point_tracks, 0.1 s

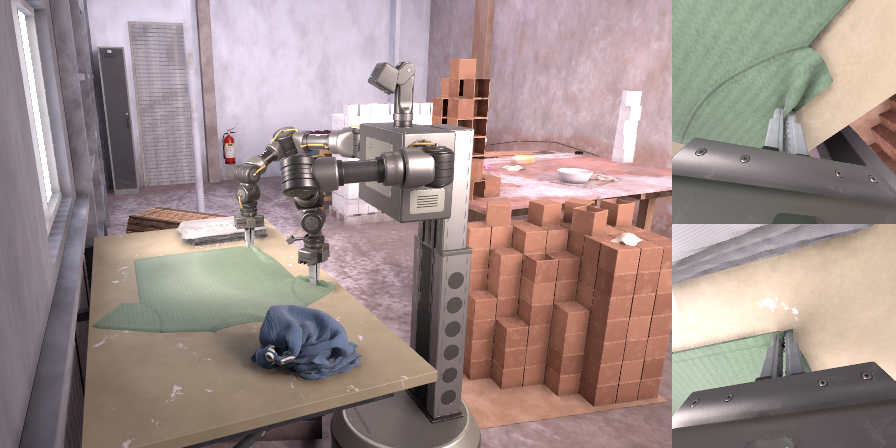R -346 80 2113, 0 96 27, 92 -10 37, 5. L -71 188 1731, 0 96 28, 57 -23 79, 5. Base. Camera 1467, 0 -96 -27
0: (247.9, 214.1, 2.080)
1: (246.1, 243.3, 2.108)
2: (252.3, 242.5, 2.117)
10: (313.0, 245.4, 1.697)
11: (315.7, 278.6, 1.741)
12: (311.1, 281.1, 1.721)
base: (0.000, 0.000, 0.000)

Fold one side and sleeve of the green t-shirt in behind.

0: (247.6, 214.3, 2.080)
1: (245.6, 243.5, 2.108)
2: (252.2, 242.7, 2.118)
10: (312.5, 244.8, 1.697)
11: (315.6, 278.1, 1.740)
12: (310.5, 280.7, 1.719)
